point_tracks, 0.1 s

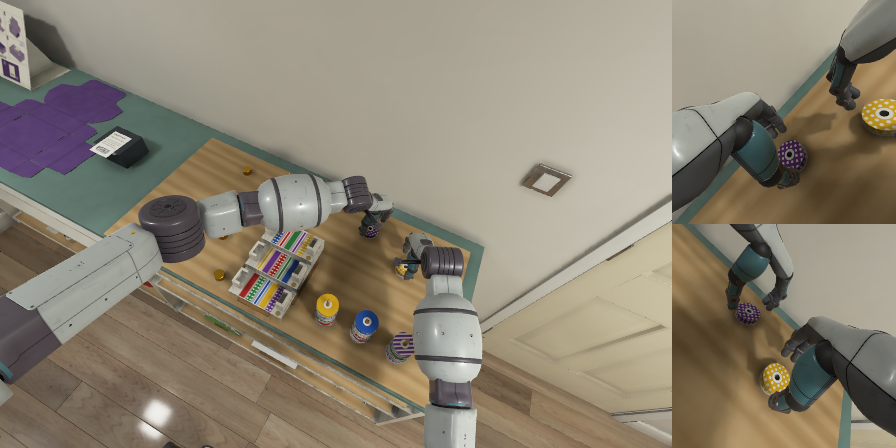R 230 121 1019, -10 56 82, 17 -80 57, 73, tips 21 11 153, 30 104 155, 5 105 155. L 125 -1 1089, -11 56 82, -73 52 -45, 73, tips 21 -11 154, 30 -105 155, 6 -105 155. Base. Camera 944, 10 -56 -82
0: (419.4, 241.7, 0.920)
1: (406.8, 274.3, 0.992)
2: (408.0, 248.7, 1.045)
3: (0.021, 0.011, 0.153)
4: (0.030, 0.104, 0.155)
5: (0.005, 0.105, 0.155)
10: (379.8, 201.1, 0.991)
11: (362.5, 230.0, 1.069)
12: (381.1, 215.8, 1.110)
13: (0.021, -0.011, 0.154)
14: (0.030, -0.105, 0.155)
15: (0.006, -0.105, 0.155)
base: (0.000, 0.000, 0.000)

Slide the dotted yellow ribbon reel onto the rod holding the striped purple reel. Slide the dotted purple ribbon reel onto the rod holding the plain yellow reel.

0: (418.9, 242.7, 0.925)
1: (406.4, 274.9, 0.997)
2: (407.6, 249.7, 1.049)
3: (0.021, 0.013, 0.153)
4: (0.030, 0.102, 0.155)
5: (0.005, 0.103, 0.155)
10: (379.5, 202.2, 0.995)
11: (362.3, 230.9, 1.073)
12: (380.7, 216.8, 1.114)
13: (0.021, -0.013, 0.154)
14: (0.030, -0.103, 0.155)
15: (0.006, -0.103, 0.155)
